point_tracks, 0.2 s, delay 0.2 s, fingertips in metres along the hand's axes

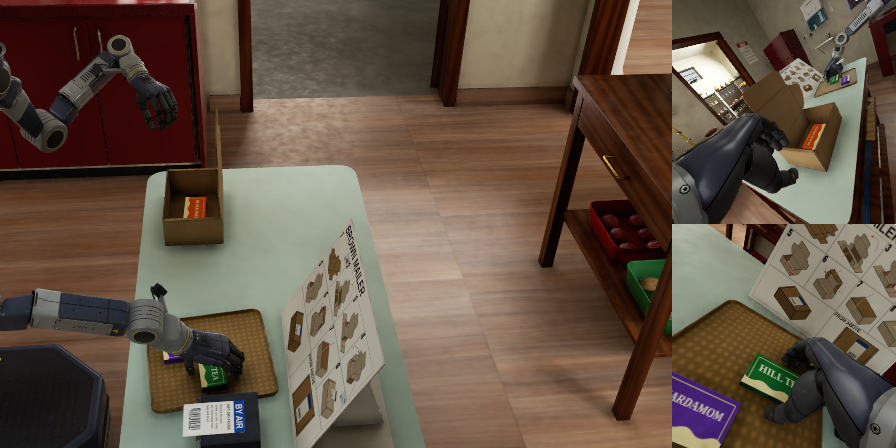R -259 299 1728, -4 69 73, 98 -13 17, 72, tips 14 3 124, 21 90 125, 4 90 125, -13 91 121, -27 91 109. L -481 -265 2206, 19 95 23, -68 -4 74, 36, tips 15 -21 125, 21 -72 125, 4 -72 125, -13 -72 121, -28 -75 109. Base. Camera 2054, 4 -80 -60
0: (207.4, 331.8, 1.641)
1: (189.6, 369.1, 1.720)
2: (233.6, 362.0, 1.736)
3 thumb: (0.014, 0.003, 0.124)
4 index: (0.021, 0.090, 0.125)
5 middle: (0.004, 0.090, 0.125)
6 ring: (-0.013, 0.091, 0.121)
7 little: (-0.027, 0.091, 0.109)
10: (144.4, 79.4, 2.178)
11: (150.2, 124.4, 2.226)
12: (161.0, 123.4, 2.185)
13 thumb: (0.015, -0.021, 0.125)
14 index: (0.021, -0.072, 0.125)
15 middle: (0.004, -0.072, 0.125)
16 ring: (-0.013, -0.072, 0.121)
17 little: (-0.028, -0.075, 0.109)
base: (0.000, 0.000, 0.000)

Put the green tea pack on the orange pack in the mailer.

0: (207.6, 331.6, 1.641)
1: (191.4, 368.8, 1.721)
2: (232.2, 362.1, 1.736)
3 thumb: (0.015, 0.008, 0.124)
4 index: (0.021, 0.085, 0.125)
5 middle: (0.004, 0.085, 0.125)
6 ring: (-0.013, 0.086, 0.121)
7 little: (-0.027, 0.086, 0.110)
10: (144.5, 79.5, 2.178)
11: (150.3, 124.5, 2.227)
12: (161.1, 123.5, 2.185)
13 thumb: (0.015, -0.021, 0.124)
15 middle: (0.004, -0.073, 0.125)
